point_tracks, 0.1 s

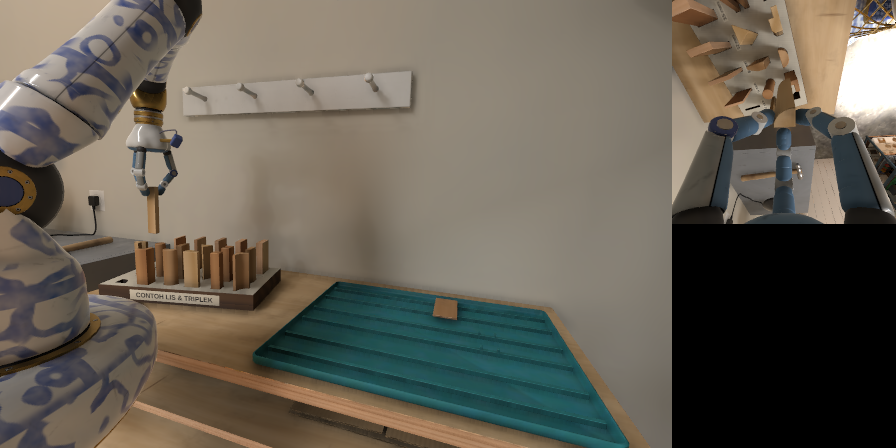R -444 -83 797, -7 99 15, -81 3 -59, 19, tips 0 -20 146, 17 11 147, -11 6 144. Base. Camera 314, 3 -99 -15
0: (148.1, 136.7, 0.779)
1: (158.0, 188.6, 0.808)
2: (139.4, 188.1, 0.785)
3: (0.000, -0.020, 0.146)
4: (0.017, 0.011, 0.147)
5: (-0.011, 0.006, 0.144)
base: (0.000, 0.000, 0.000)

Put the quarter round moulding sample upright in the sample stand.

0: (124.2, 148.3, 0.778)
1: (131.3, 199.7, 0.804)
2: (119.6, 199.8, 0.787)
3: (0.000, -0.015, 0.144)
4: (0.012, 0.003, 0.144)
5: (-0.012, 0.007, 0.143)
